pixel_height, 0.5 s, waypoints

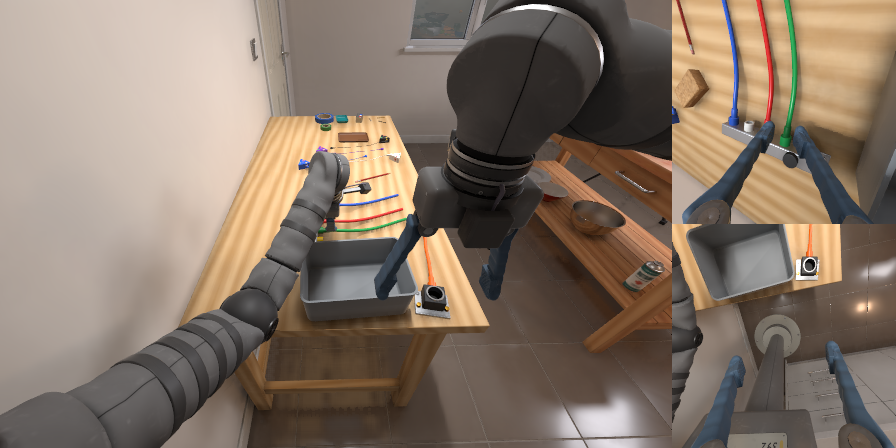R 129 291 210, 0 100 0, 100 0 0, 124. L -15 538 625, 1 92 40, 2 40 -92, 30. Camera 614, 0 66 75, 100 0 0

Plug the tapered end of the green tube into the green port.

R435285323 L336201141499501500500
